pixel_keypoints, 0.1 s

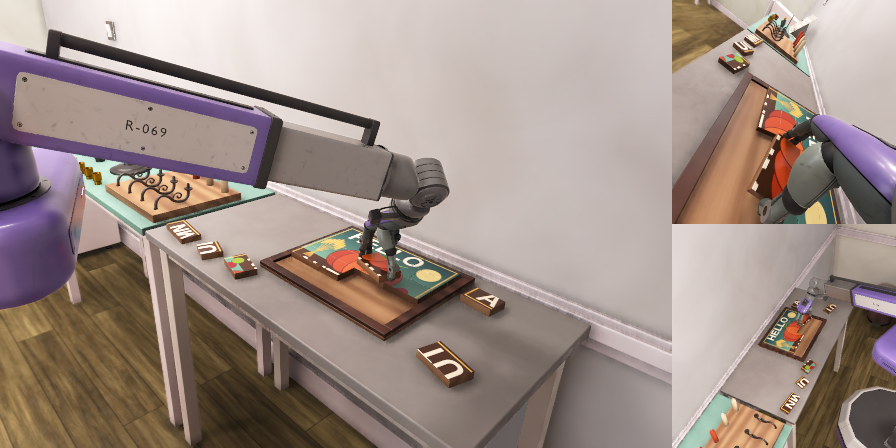R 84 78 965, -2 92 39, -43 -36 83, 86, tips 14 -1 122, 24 100 120, 6 99 123, -8 29 64, -17 31 56. Base. Camera 1258, 2 -92 -40

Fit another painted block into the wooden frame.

R533480517546574529515550504t500512500i500496501m500492500r500500499l501500501 B500500500
